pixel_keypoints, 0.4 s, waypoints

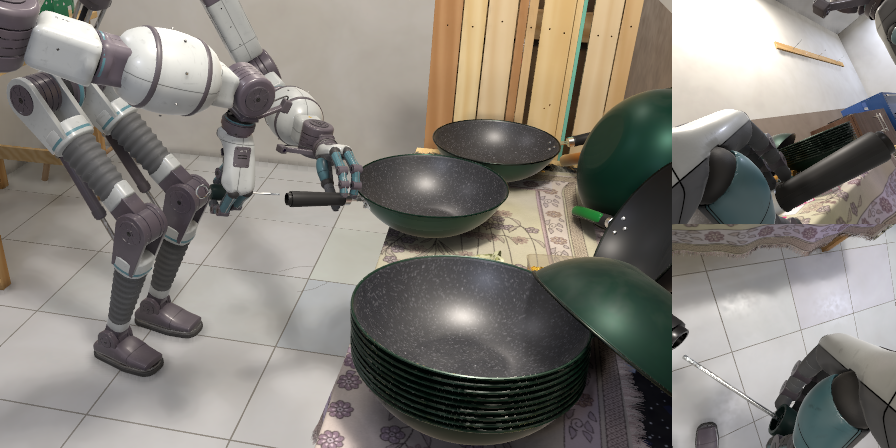R -239 -67 1506, -49 34 80, 15 94 -31, 28, tips 21 33 153, 30 82 154, 6 82 155. L 11 -62 1634, 15 91 -39, -40 42 81, 43, tips 21 -27 153, 30 -90 154, 6 -91 154. Base. Camera 1347, 2 -89 -46

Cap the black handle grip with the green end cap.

R406417500384440498385462501t501516496i500490497m500494497 L496389499499465497508450503t500495500i500508500m500508500 B501499500
